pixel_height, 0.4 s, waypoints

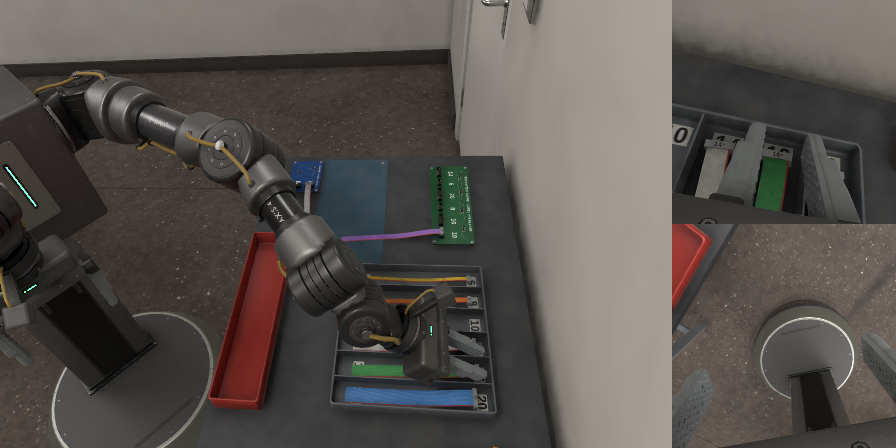R -408 549 350, 0 100 0, -72 0 -70, 110. L 140 727 360, 78 62 -8, -10 -1 -99, 28. Camera 774, -7 74 67, 100 10 0

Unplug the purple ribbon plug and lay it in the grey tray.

R066323226 L467314074500500499493
